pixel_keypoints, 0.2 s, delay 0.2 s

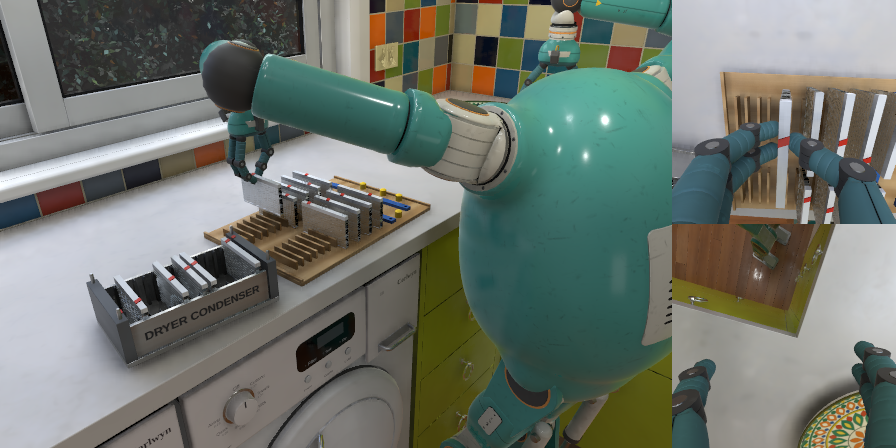R 527 -299 1290, 2 89 45, -90 -18 40, 126, tips 0 -75 146, 12 74 147, -12 74 147. L -173 -105 1112, 3 89 45, 68 -35 65, 5, tips 0 11 145, 12 -11 146, -12 -11 146. Base. Camera 525, -3 -89 -45

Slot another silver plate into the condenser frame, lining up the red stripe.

R721240500745320500682313500 L397313415407404418400407421t500487495i500509496m500510496
